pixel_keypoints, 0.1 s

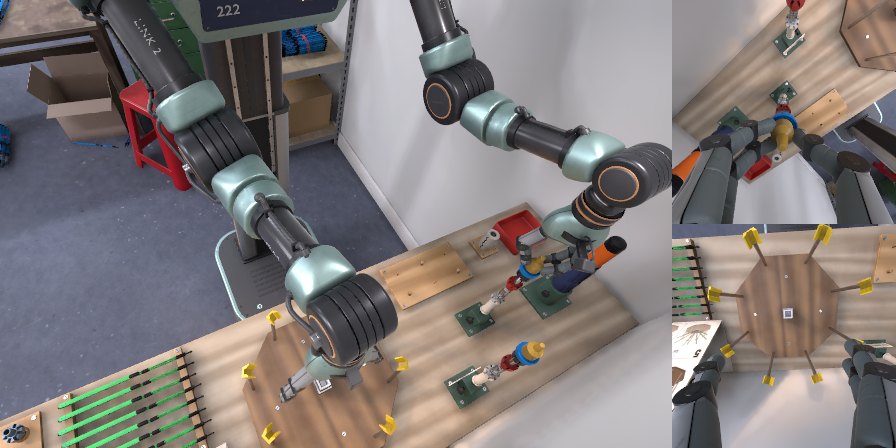R -6 225 569, -9 56 82, 89 -32 32, 126, tips 0 -75 146, 12 74 147, -12 74 147. L 362 67 675, -9 56 83, -96 -27 7, 15, tips 0 17 145, 12 -17 146, -12 -14 147. Base. Camera 1633, 9 -56 -82

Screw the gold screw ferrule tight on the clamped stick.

R503686500450753500536688500 L741499499694549502704559496t500490497i500508497m500507498 B500500500
